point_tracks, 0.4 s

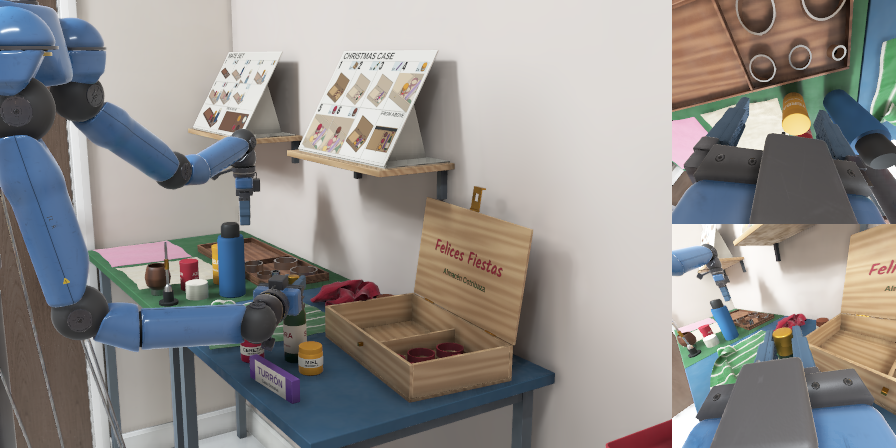R -90 127 1708, 27 -27 92, 96 5 -27, 24. L -267 -19 2337, 1 98 21, 10 21 -97, 94. Base. Camera 662, -1 -98 -21
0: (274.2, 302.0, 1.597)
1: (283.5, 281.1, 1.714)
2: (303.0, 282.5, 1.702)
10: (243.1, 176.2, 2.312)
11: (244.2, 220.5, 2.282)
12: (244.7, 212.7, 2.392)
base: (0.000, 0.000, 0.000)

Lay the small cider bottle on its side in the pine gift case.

0: (273.6, 293.5, 1.593)
1: (288.2, 273.5, 1.707)
2: (297.0, 274.1, 1.702)
10: (243.1, 176.2, 2.312)
11: (244.2, 220.5, 2.282)
12: (244.7, 212.7, 2.393)
